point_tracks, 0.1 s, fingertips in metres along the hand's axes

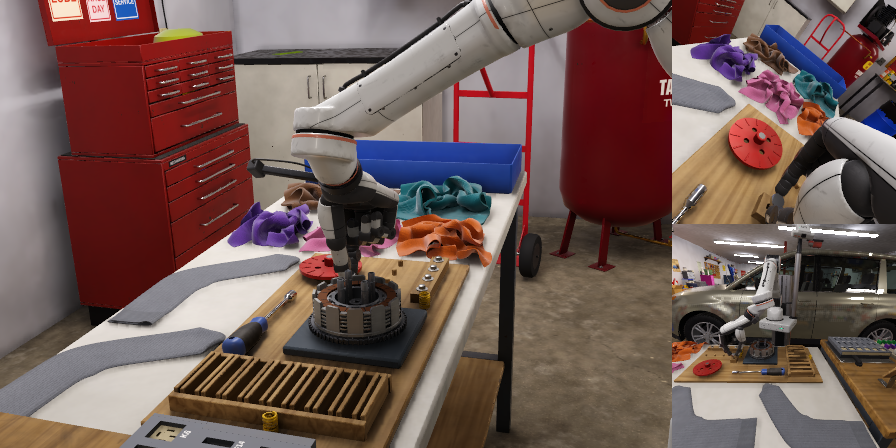R 22 73 1223, 6 93 35, 31 -35 88, 5, tips 22 48 176, 22 84 177, 10 64 89, -15 60 80, -31 59 73. Base. Camera 506, -4 -95 -30
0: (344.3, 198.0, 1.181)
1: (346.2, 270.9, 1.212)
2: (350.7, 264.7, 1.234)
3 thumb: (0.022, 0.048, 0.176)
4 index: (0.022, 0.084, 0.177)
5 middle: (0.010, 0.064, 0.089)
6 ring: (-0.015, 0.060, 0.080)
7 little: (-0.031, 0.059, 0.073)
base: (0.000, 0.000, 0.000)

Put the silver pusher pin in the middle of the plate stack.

0: (344.1, 186.5, 1.174)
1: (346.6, 259.5, 1.207)
2: (350.2, 254.7, 1.225)
3 thumb: (0.023, 0.058, 0.174)
4 index: (0.024, 0.076, 0.175)
5 middle: (0.009, 0.063, 0.090)
6 ring: (-0.015, 0.061, 0.079)
